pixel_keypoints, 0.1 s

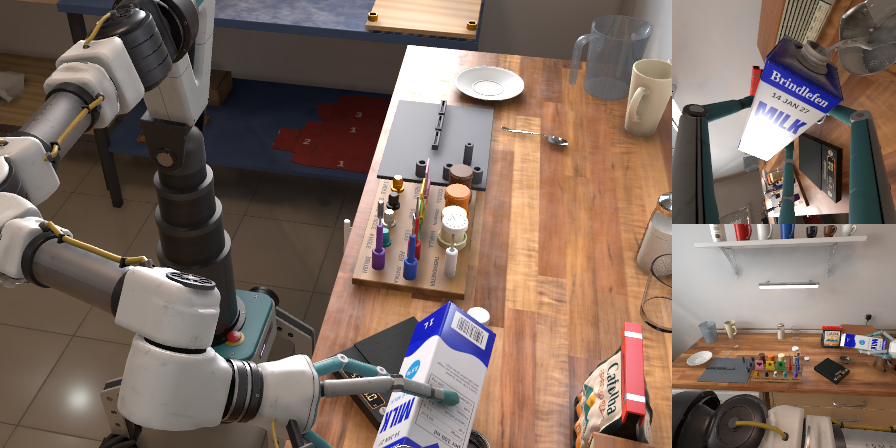R 94 206 866, 88 20 44, -48 44 76, 73, tips 0 -50 199, 29 26 198, -30 28 198. Base. Camera 1770, 0 -77 -63

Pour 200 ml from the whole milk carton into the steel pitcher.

R489760500605761506564789494t500524497i487483496m513481496 B500500500
